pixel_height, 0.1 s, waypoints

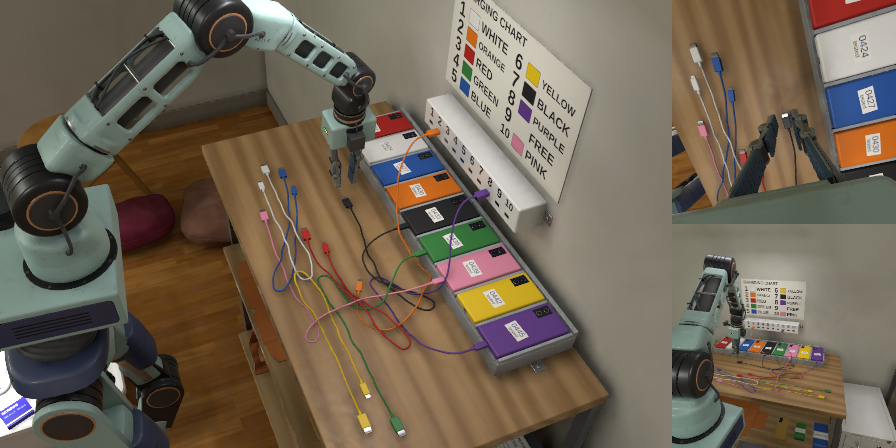R 11 1016 1152, -5 99 13, 93 0 37, 24. Base. Camera 1087, -1 71 70, 100 1 0

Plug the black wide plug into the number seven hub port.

R347194034500501500500 B500500500
